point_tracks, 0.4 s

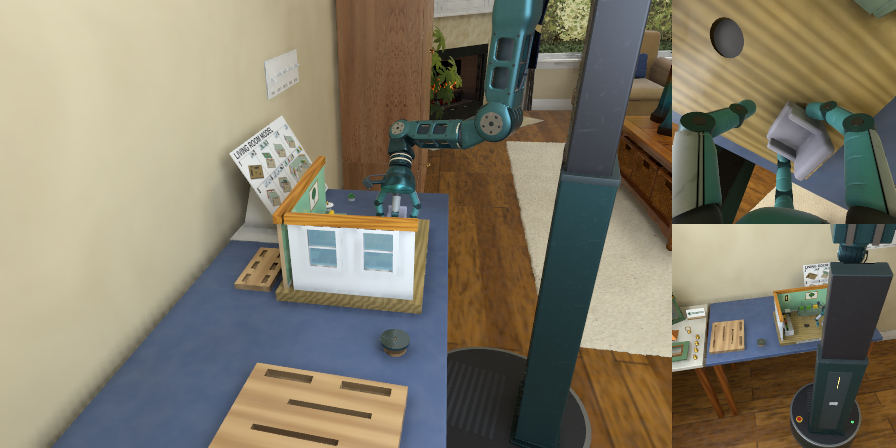R 164 -2 1278, -3 94 35, 19 -33 92, 65, tips 0 -46 153, 33 19 153, -33 19 153. Base. Camera 631, -5 -89 -44
0: (397.9, 179.7, 1.237)
1: (393.5, 227.4, 1.239)
2: (395.8, 217.1, 1.318)
3: (0.000, -0.046, 0.153)
4: (0.033, 0.019, 0.153)
5: (-0.033, 0.019, 0.153)
base: (0.000, 0.000, 0.000)

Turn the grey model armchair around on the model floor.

0: (397.7, 179.7, 1.237)
1: (393.2, 227.7, 1.237)
2: (395.6, 216.8, 1.320)
3: (0.000, -0.048, 0.153)
4: (0.035, 0.020, 0.153)
5: (-0.036, 0.021, 0.153)
